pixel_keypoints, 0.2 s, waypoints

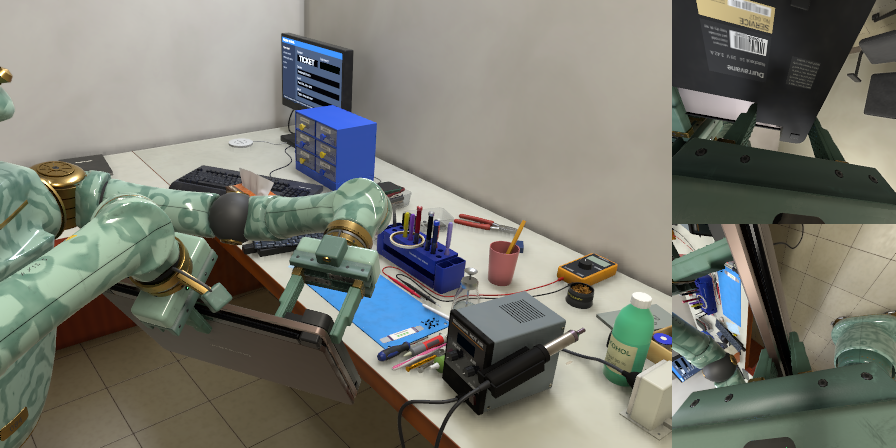R -172 122 811, 20 54 82, -33 82 -47, 17. L -34 126 769, -35 72 -60, 93 17 -34, 67. Camera 766, 2 -90 -43

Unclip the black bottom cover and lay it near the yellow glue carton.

R326575492370626490363647500 L516508521510619526454597524
